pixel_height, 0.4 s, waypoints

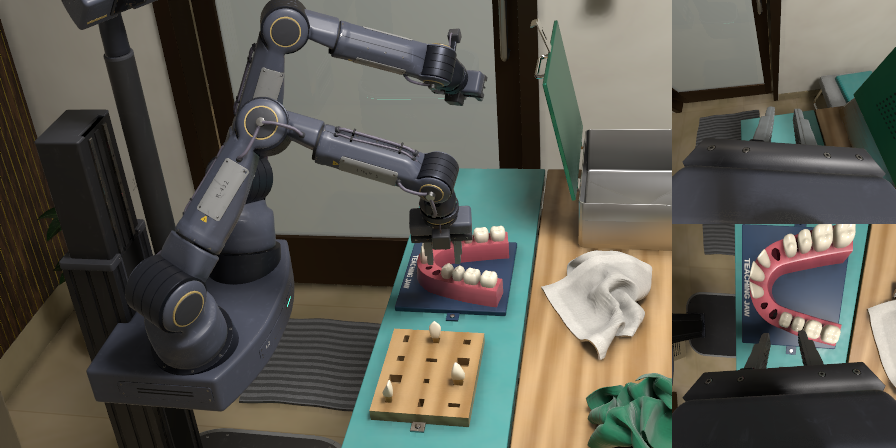R 71 1084 1601, 2 95 30, 100 1 -9, 40. L 178 958 2031, 35 64 68, 89 0 -45, 27. Base. Camera 1195, -6 52 85, 99 12 0

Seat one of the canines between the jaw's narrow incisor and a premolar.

R439268111497552501500 L471094237 B500500500
